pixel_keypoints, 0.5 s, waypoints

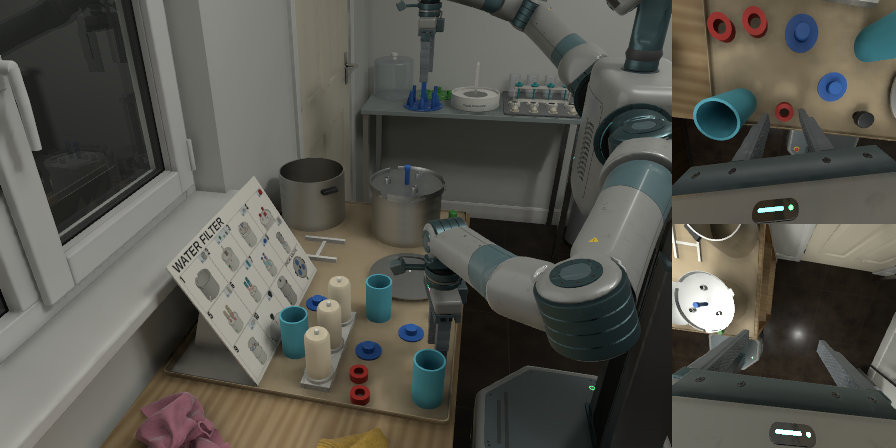R 279 -466 1635, 3 88 48, 25 -47 84, 128. L 203 252 1068, 3 87 48, -2 -48 87, 54. Base. Camera 790, -3 -88 -48

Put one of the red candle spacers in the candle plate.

R591213500 L601631517594682516601720517 B500500500
